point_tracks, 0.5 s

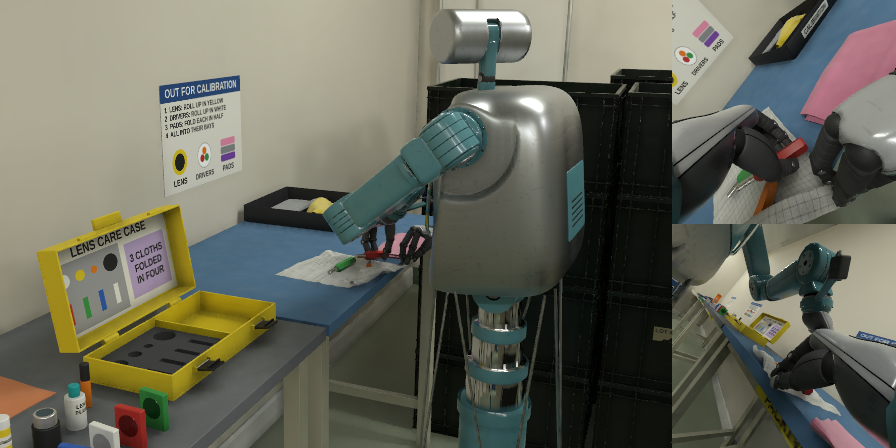R 188 96 2047, -55 79 -27, -63 -60 -49, 0, tips 15 42 126, 23 50 126, 4 46 125. L 116 80 2063, 1 97 25, 71 17 -68, 16, tips 15 -33 124, 21 -64 125, 4 -63 125. Base. Camera 1462, 1 -97 -26
0: (429.8, 223.3, 2.079)
1: (408.6, 261.7, 2.052)
2: (404.1, 257.4, 2.043)
3: (0.015, 0.042, 0.126)
4: (0.023, 0.050, 0.126)
5: (0.004, 0.046, 0.125)
10: (379.0, 209.0, 2.033)
11: (384.1, 254.4, 2.051)
12: (373.9, 251.8, 2.075)
13: (0.015, -0.033, 0.124)
14: (0.021, -0.064, 0.125)
15: (0.004, -0.063, 0.125)
base: (0.000, 0.000, 0.000)

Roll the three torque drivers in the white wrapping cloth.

0: (429.9, 223.2, 2.079)
1: (408.7, 261.7, 2.052)
2: (404.2, 257.3, 2.043)
3: (0.019, 0.075, 0.110)
4: (0.018, 0.028, 0.115)
5: (0.005, 0.037, 0.119)
10: (372.9, 204.8, 2.020)
11: (377.3, 249.3, 2.049)
12: (371.1, 247.8, 2.062)
13: (0.017, -0.043, 0.121)
14: (0.021, -0.056, 0.123)
15: (0.004, -0.060, 0.124)
